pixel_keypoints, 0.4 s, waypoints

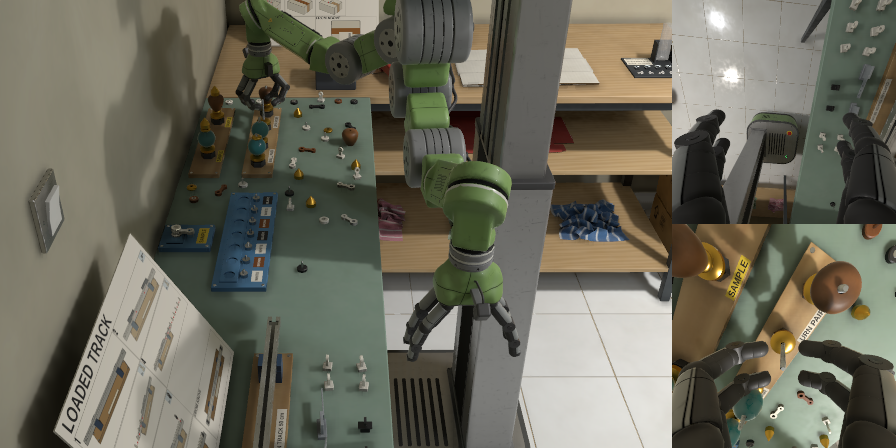R -191 -311 2151, 1 83 56, 85 -30 44, 29, tips 19 -23 130, 18 22 130, -18 23 130, -18 -22 131. L 183 173 1190, 0 83 55, -100 4 -5, 126, tips 18 74 147, 18 -74 147, -18 -74 147, -18 74 147. Base. Camera 1016, -1 -83 -56

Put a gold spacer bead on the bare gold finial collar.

R429241492421307495443305489t500500500i500500500m500499500r500500500 L630577500574678500673671500 B500500500
